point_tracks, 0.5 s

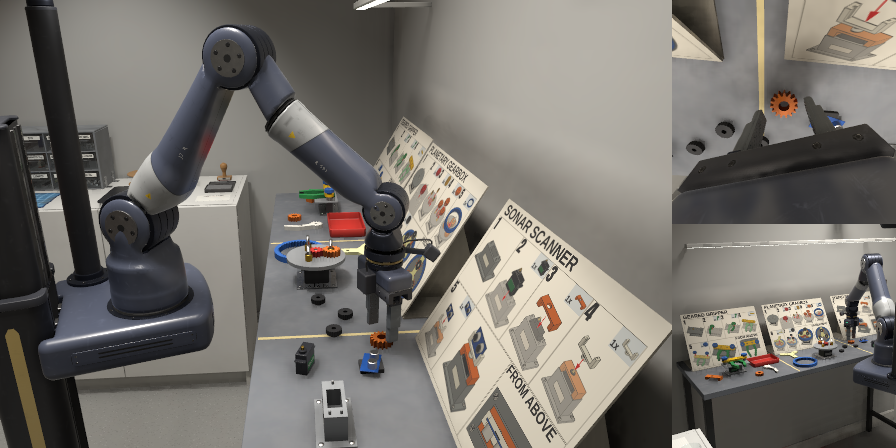R 82 182 960, 0 94 34, 43 31 -85, 57. Base. Camera 529, -1 -94 -33
0: (383.2, 263.2, 0.919)
1: (370.5, 314.9, 0.992)
2: (392.4, 335.1, 0.927)
base: (0.000, 0.000, 0.000)

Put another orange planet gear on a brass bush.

0: (382.8, 264.5, 0.922)
1: (370.3, 316.1, 0.995)
2: (392.1, 336.3, 0.929)
